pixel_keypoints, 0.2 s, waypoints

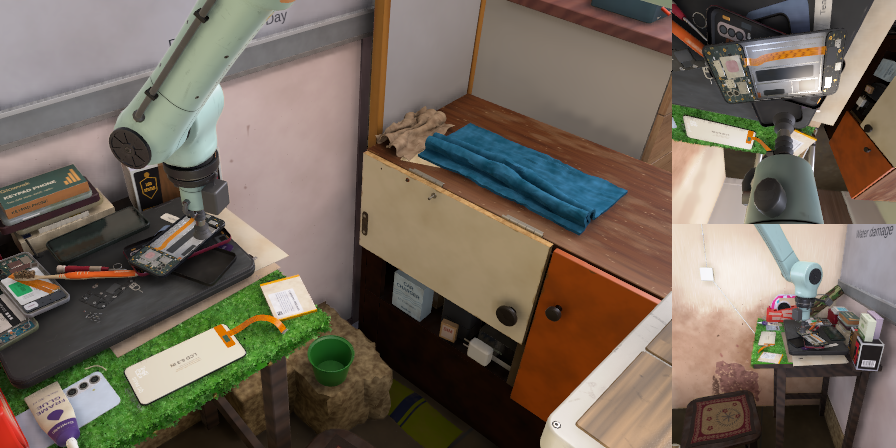R -183 14 859, -1 79 62, 39 -57 73, 40. Camera 616, 1 -79 -62

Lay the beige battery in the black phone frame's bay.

R421429465416562467438521468
